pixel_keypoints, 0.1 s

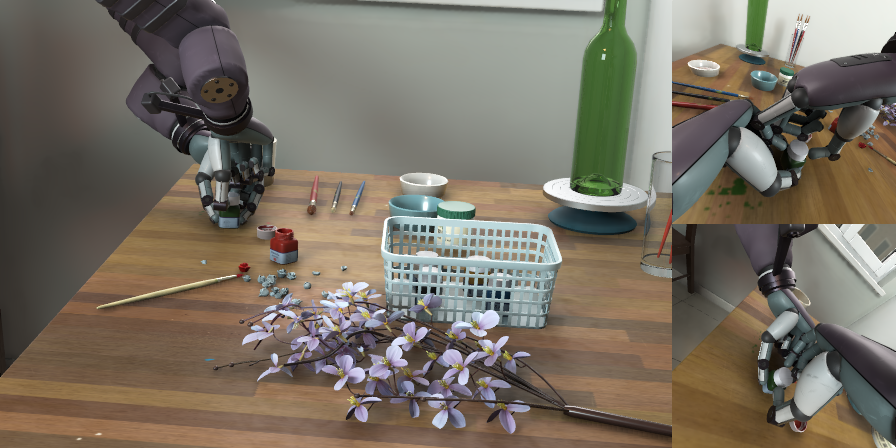R -147 -25 1547, -3 93 37, 21 -36 91, 18, tips 16 18 122, 15 66 122, 7 35 80, -9 32 70, -22 31 62. L -140 -13 1555, 8 83 -55, -99 1 -14, 13, tips 14 -16 139, 15 -50 142, 7 -37 66, -9 -36 58, -23 -36 52. Camera 473, 4 -95 -30

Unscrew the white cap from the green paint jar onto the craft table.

R390346501384477501404464499t500499500i500500500m500500500r500500500l500500500 L396383500391485501406485499t504470492i505532481m500501501r500500500l500500500
